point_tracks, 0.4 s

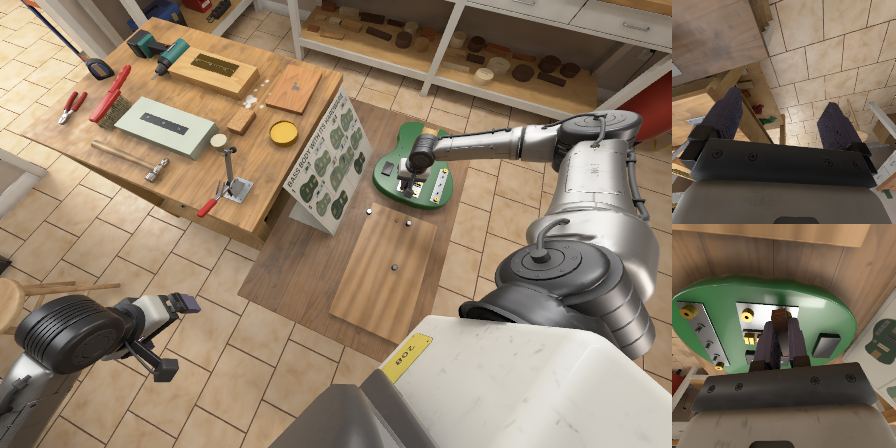R 256 -151 814, -1 35 94, -99 -13 4, 13. L -338 199 453, 0 34 94, -75 62 -23, 94. Base. Camera 808, 0 -34 -94
0: (416.9, 161.4, 0.701)
1: (410.0, 182.0, 0.813)
2: (400.8, 180.8, 0.814)
10: (112.2, 327.0, 0.340)
11: (140.9, 342.3, 0.440)
12: (192.9, 301.8, 0.466)
base: (0.000, 0.000, 0.000)

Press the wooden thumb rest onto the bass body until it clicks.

0: (415.4, 131.2, 0.737)
1: (407.3, 154.8, 0.849)
2: (402.1, 153.4, 0.851)
10: (112.1, 326.9, 0.340)
11: (140.8, 342.2, 0.440)
12: (192.8, 301.7, 0.466)
